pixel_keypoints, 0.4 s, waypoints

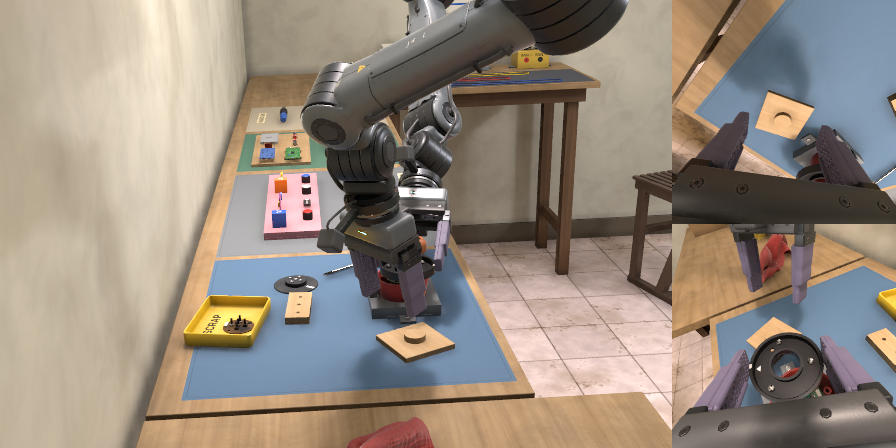R 105 50 1209, -19 76 -62, -97 -5 24, 81. L 74 93 1089, 21 87 45, -63 -23 74, 78. Base. Camera 544, -4 -94 -33

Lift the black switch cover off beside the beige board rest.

R613474454606574452550555477 L527492486528601475560620502 B500500500
